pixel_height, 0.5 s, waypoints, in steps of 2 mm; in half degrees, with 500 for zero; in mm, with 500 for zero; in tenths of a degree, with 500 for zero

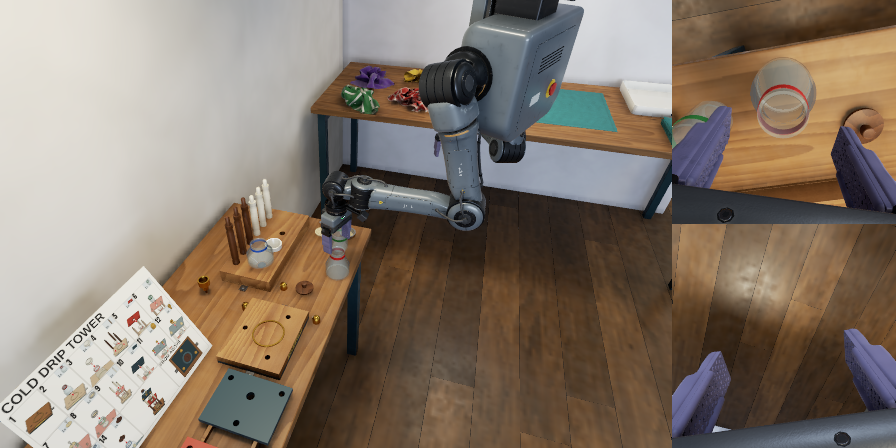R 462 912 1629, 0 100 0, -98 0 -21, 94. L -5 904 1050, 0 100 0, -61 0 -79, 83. Base. Camera 1763, -1 62 78, 100 1 0

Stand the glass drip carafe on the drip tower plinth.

R447151425 L336252405500500500488 B500500500
